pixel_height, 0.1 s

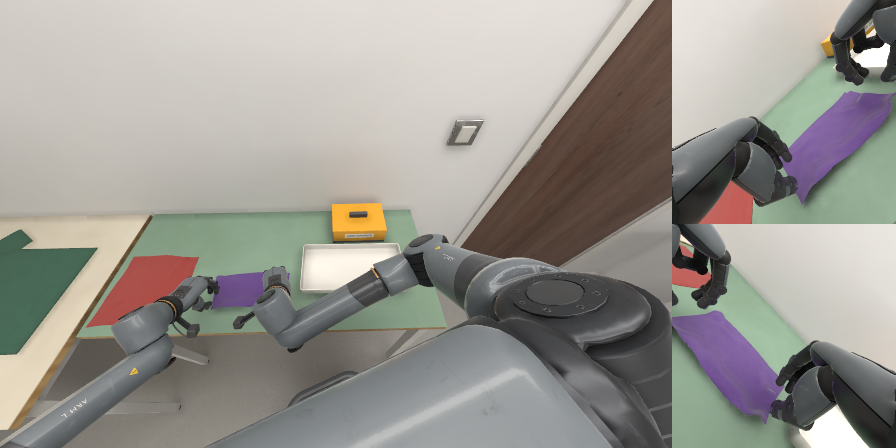R -180 665 282, -1 99 14, -29 -14 95, 19, tips 17 29 123, 25 65 125, 6 65 124, -13 40 67. L -378 664 255, -2 99 15, -8 14 -99, 19, tips 17 -29 123, 25 -65 124, 6 -65 124, -13 -41 66. Base. Camera 738, 0 78 63, 100 0 0

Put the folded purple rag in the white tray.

R275284078494484498505t500497500i500503500m500503500r500501500 L209297080494516501505t500503500i500497500m500497500r500500500 B500500500
